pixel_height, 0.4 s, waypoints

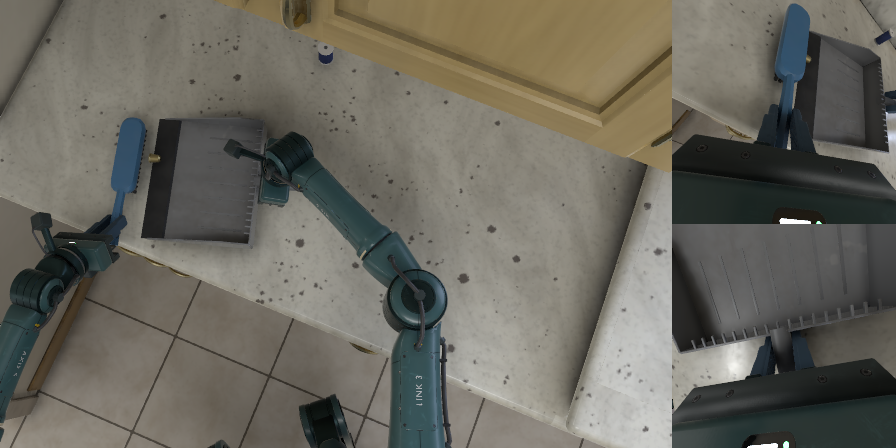R -124 1122 292, -28 96 2, 9 0 100, 22. L -401 1103 215, 29 69 66, 95 -30 -10, 18. Camera 1149, 1 98 19, 100 -1 0

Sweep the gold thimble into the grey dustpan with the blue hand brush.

R265184027499500499478 L135223047500500500482
